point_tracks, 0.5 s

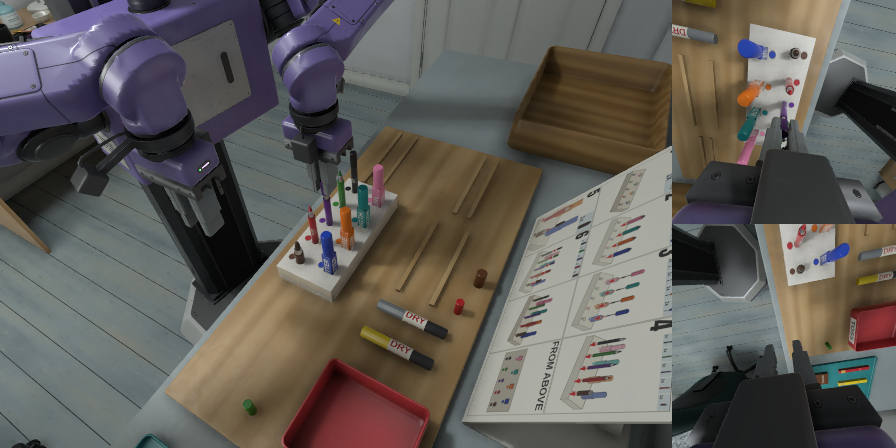R -176 -7 541, 7 67 74, 86 34 -39, 25. L -20 -68 682, 8 67 74, -86 -34 39, 12. Base. Camera 610, -7 -66 -74
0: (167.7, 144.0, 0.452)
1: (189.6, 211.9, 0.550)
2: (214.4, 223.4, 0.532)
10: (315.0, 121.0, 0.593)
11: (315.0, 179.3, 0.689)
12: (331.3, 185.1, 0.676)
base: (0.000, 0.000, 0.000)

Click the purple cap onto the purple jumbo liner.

0: (167.6, 143.9, 0.452)
1: (189.5, 211.9, 0.550)
2: (214.3, 223.3, 0.532)
10: (315.8, 127.7, 0.602)
11: (318.8, 185.5, 0.695)
12: (328.8, 189.1, 0.687)
